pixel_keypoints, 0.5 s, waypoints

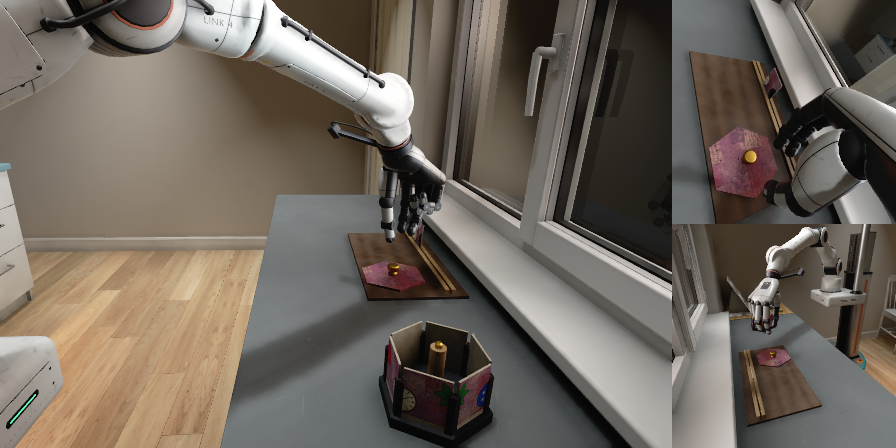R 135 10 873, -4 95 30, 63 -21 75, 46, tips 21 33 177, 33 100 178, 9 100 178, -14 57 94, -30 56 85. Base. Camera 1145, 2 -95 -32

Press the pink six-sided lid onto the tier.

R560458562546541564565529560t500500500r500501499l500500500 B500500500
